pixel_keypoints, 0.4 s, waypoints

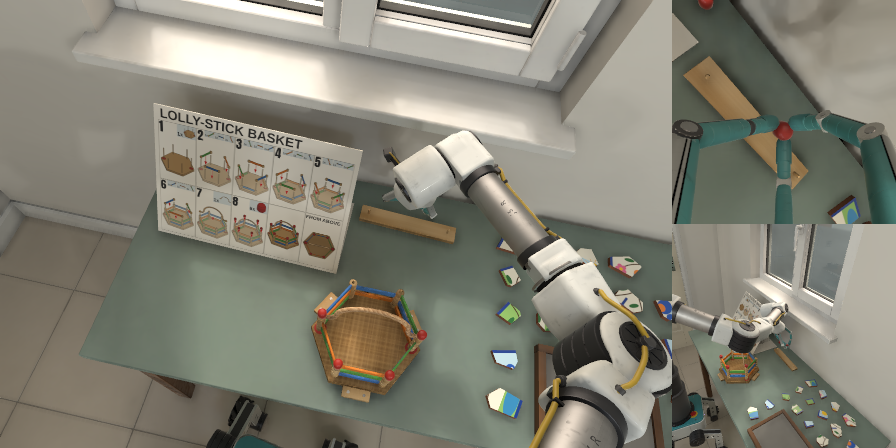R 170 -61 1027, 11 4 99, 98 -16 -11, 13, tips 0 -12 198, 10 6 199, -13 7 199. Base. Camera 972, 6 -47 -88

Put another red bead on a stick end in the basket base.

R589460459587474461596475460t500510497i487493494m513493495 B500500500
